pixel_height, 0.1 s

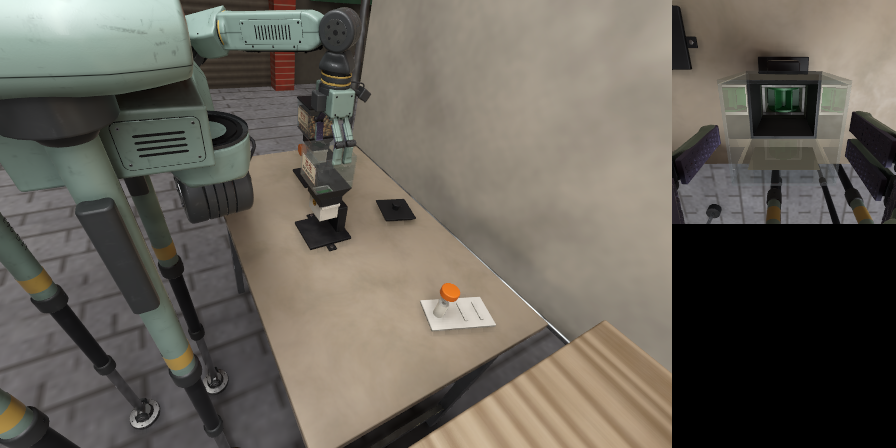R 20 345 672, 0 100 0, 45 -1 -89, 113. Base. Camera 608, 7 65 76, 99 -10 0

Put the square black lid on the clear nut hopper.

R338136295500502501507 B500500500
